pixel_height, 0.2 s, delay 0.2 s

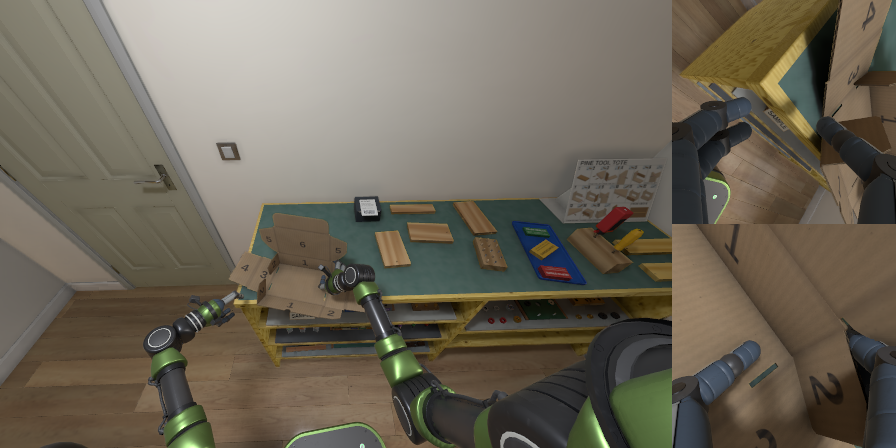R -29 811 542, -25 61 75, 65 -47 59, 50, tips 0 -28 144, 12 37 147, -12 41 146. L -356 803 399, 26 75 60, 58 -62 53, 54, tips 0 37 145, 12 -35 146, -12 -35 146. Base. Camera 840, 0 71 71, 100 0 0

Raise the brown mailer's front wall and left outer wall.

R328273016499500496505t500493502i500496500m500499500 L229304025513516534499t500500500i500500500m500500500 B500500500
